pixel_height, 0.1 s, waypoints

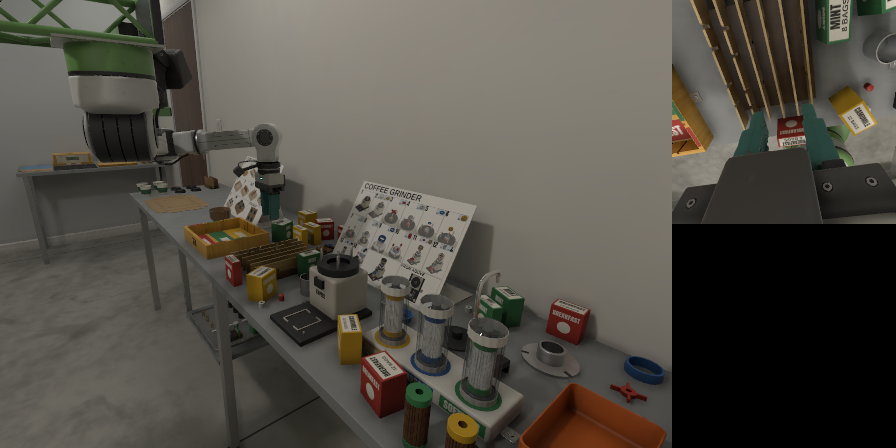R -194 290 1035, 0 100 -1, 60 -1 -80, 39. Base. Camera 483, 0 30 95, 100 -1 0

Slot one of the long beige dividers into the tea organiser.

R268217171501500500479 B500501500
